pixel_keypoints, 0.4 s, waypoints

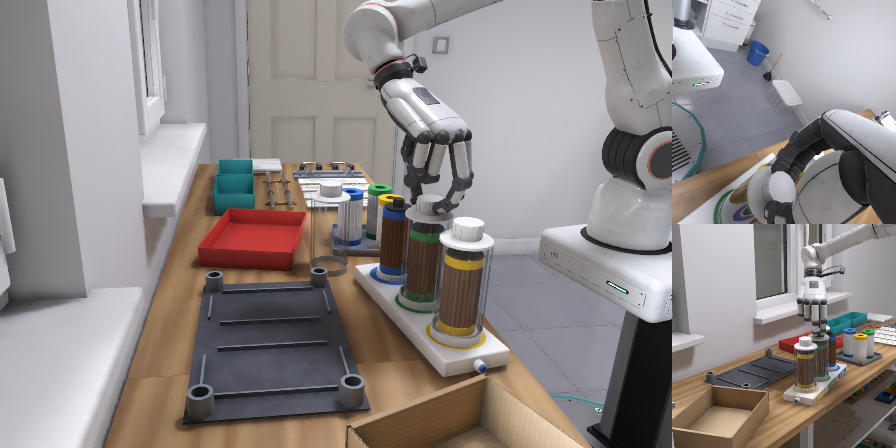R 157 -43 919, -3 94 34, 68 27 -68, 33, tips 21 38 176, 34 93 178, 9 93 177, -15 61 80, -31 59 72. Base. Camera 484, 3 -94 -33

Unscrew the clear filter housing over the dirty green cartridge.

R599350499579452502607464497t500499500i500501500m500501500r500500500l501499500 B500500500
